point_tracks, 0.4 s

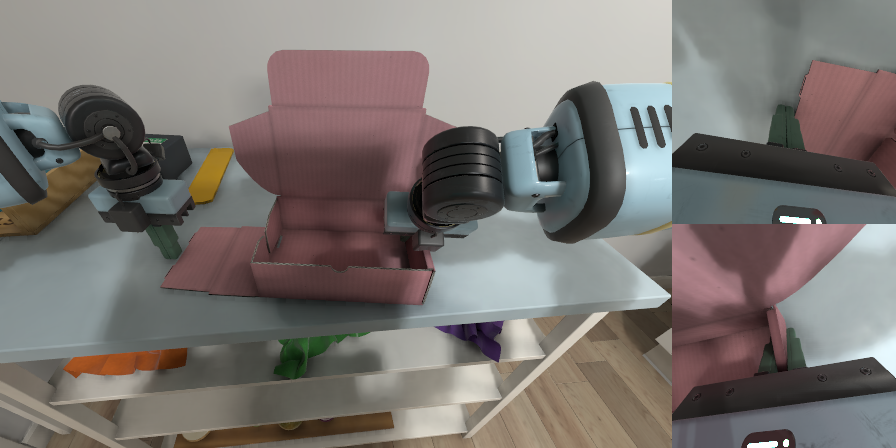R 124 17 463, 3 30 95, 100 5 -5, 9. L -269 42 453, 0 77 64, 100 4 -5, 0. Base. Head 0 40. Camera 334, 0 -77 -64
0: (431.2, 208.5, 0.348)
1: (400.8, 233.0, 0.464)
2: (418.4, 233.9, 0.462)
10: (136.7, 186.2, 0.376)
11: (176.2, 249.3, 0.453)
12: (164.3, 248.7, 0.454)
base: (0.000, 0.000, 0.000)
head: (-0.001, 0.692)

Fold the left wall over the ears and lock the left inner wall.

0: (430.5, 210.6, 0.352)
1: (401.2, 234.4, 0.467)
2: (417.1, 235.3, 0.465)
10: (143.8, 181.1, 0.371)
11: (184.1, 245.9, 0.447)
12: (169.2, 245.2, 0.448)
